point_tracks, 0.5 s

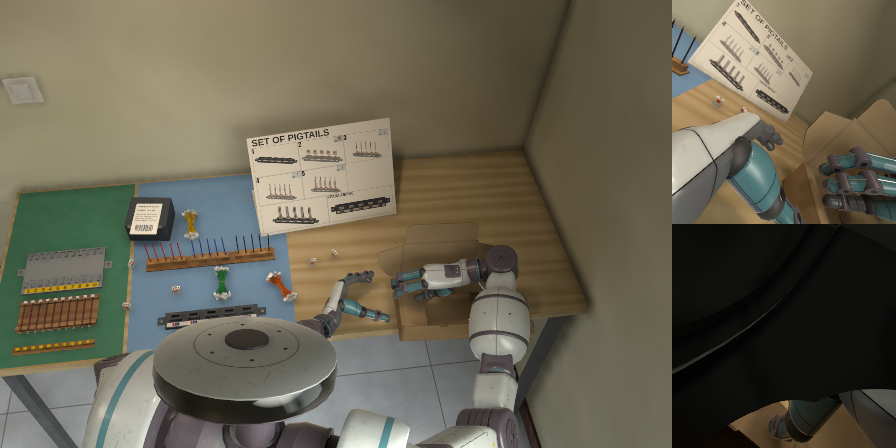R 194 184 1790, -62 41 67, -78 -27 -56, 59, tips 21 19 154, 30 98 155, 6 98 155. L 106 195 1824, 92 1 39, 27 71 -65, 119, tips 21 14 152, 30 -129 153, 6 -130 154. Base. Camera 2403, 1 -63 -78
0: (441.3, 276.5, 1.709)
1: (419.1, 296.0, 1.812)
2: (397.5, 289.7, 1.768)
3: (0.021, 0.019, 0.154)
4: (0.030, 0.098, 0.155)
5: (0.006, 0.098, 0.155)
10: (333.4, 296.9, 1.777)
11: (382.7, 316.0, 1.778)
12: (366.7, 275.8, 1.869)
13: (0.021, 0.014, 0.152)
14: (0.030, -0.129, 0.153)
15: (0.006, -0.130, 0.154)
base: (0.000, 0.000, 0.000)

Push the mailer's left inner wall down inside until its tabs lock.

0: (419.8, 281.1, 1.719)
1: (416.5, 301.7, 1.828)
2: (387.7, 299.4, 1.805)
3: (0.022, 0.015, 0.154)
5: (0.006, 0.098, 0.154)
10: (342.1, 301.1, 1.788)
11: (391.4, 319.0, 1.789)
12: (375.6, 277.0, 1.872)
14: (0.030, -0.130, 0.154)
15: (0.006, -0.130, 0.155)
